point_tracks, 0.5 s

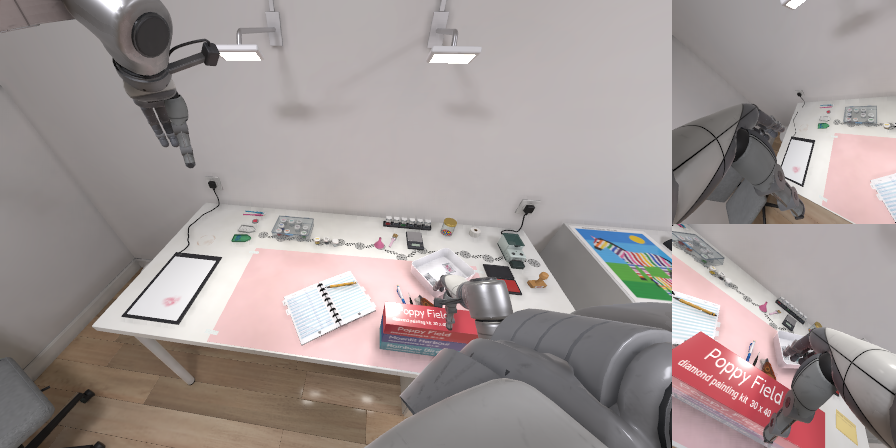R 309 236 723, 1 77 64, 13 -64 76, 104, tips 9 -10 133, 25 112 135, 6 112 135, -11 113 131. L -299 -149 495, 0 76 65, 60 51 -61, 104, tips 9 10 133, 25 -112 135, 6 -113 135, -11 -113 131. Camera 877, 0 -76 -65
0: (453.5, 278.5, 0.645)
1: (445.8, 324.4, 0.676)
2: (437.6, 286.5, 0.769)
3: (0.009, -0.010, 0.133)
4: (0.025, 0.112, 0.135)
5: (0.006, 0.112, 0.135)
6: (-0.011, 0.113, 0.131)
10: (156.9, 79.4, 0.417)
11: (192.8, 159.1, 0.457)
12: (178.0, 138.4, 0.533)
13: (0.009, 0.010, 0.133)
14: (0.025, -0.112, 0.135)
15: (0.006, -0.113, 0.135)
16: (-0.011, -0.113, 0.131)

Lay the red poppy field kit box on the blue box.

0: (476.6, 257.3, 0.673)
1: (468.3, 302.3, 0.703)
2: (457.7, 268.3, 0.797)
3: (0.009, -0.011, 0.133)
4: (0.025, 0.113, 0.135)
10: (157.1, 79.4, 0.417)
11: (193.0, 159.1, 0.457)
12: (178.1, 138.3, 0.533)
